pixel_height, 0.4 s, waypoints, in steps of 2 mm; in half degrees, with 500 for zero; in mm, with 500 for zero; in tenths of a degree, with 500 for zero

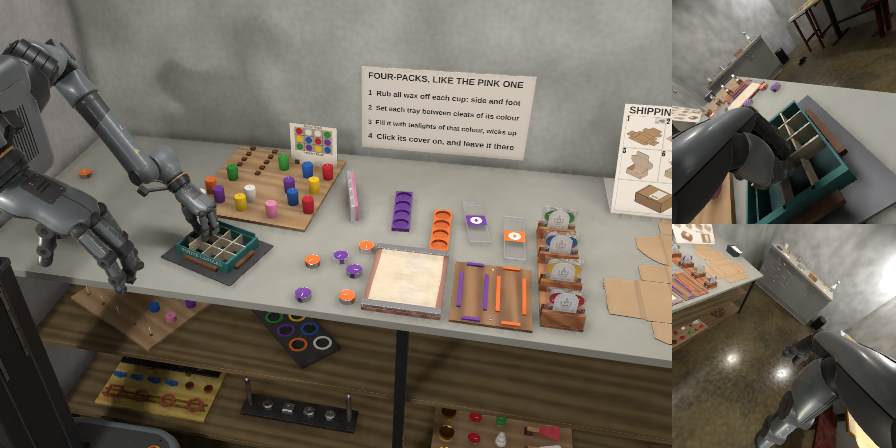R -324 506 634, 0 100 0, 98 0 -19, 96, tips 17 -13 122, 29 106 123, 6 107 125, -18 107 121. L -384 1034 1408, 10 99 -6, -84 12 53, 0, tips 17 -40 123, 24 -54 124, 6 -54 124, -14 -43 57. Base. Camera 1883, -2 58 81, 100 3 0

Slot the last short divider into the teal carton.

R087261688 L203237419499500501500t502482493i499510495m500507496r500500500 B500500500
